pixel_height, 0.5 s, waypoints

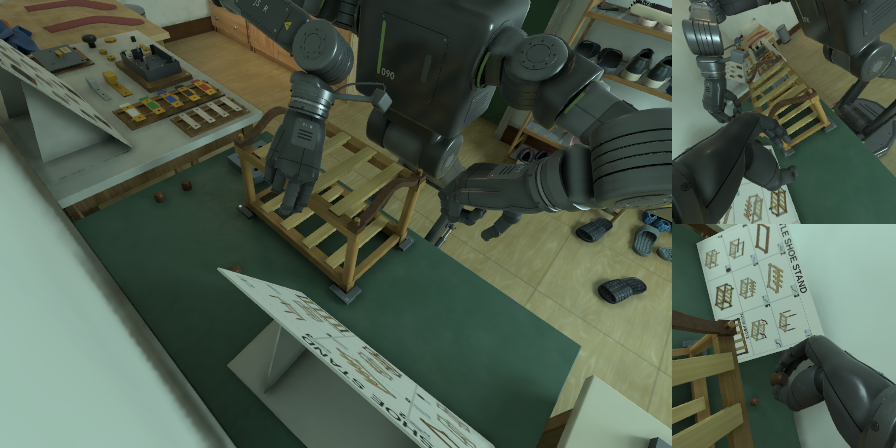R -46 399 398, -28 96 1, -3 1 -100, 17, tips 14 29 124, 24 60 125, 6 62 125, -10 43 56, -22 42 51. L 225 362 331, 6 100 6, 71 0 -71, 36, tips 15 -21 124, 24 -72 126, 7 -72 125, -10 -40 66, -21 -39 60. Base. Camera 635, 5 75 66, 100 -7 0

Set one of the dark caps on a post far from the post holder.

R354207248500486499485t501508498i499495498m500496499r500500500l500500500 L471222273500500500499t500500500m500500500r500500500l500500500 B500500500
